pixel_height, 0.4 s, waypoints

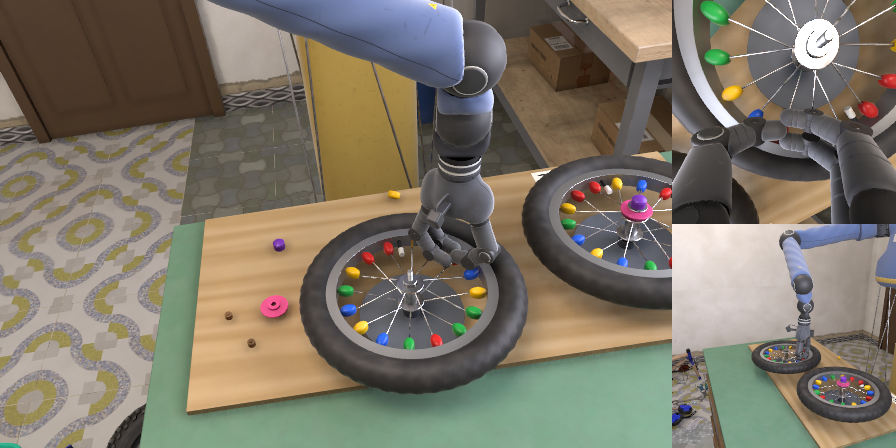R 110 707 671, -4 100 -3, -80 -1 60, 0, tips 0 -8 156, 15 5 159, -15 6 157. Camera 789, -8 67 74, 99 11 0

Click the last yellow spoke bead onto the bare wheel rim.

R438226112505489495529t500482504i500521502m500519503
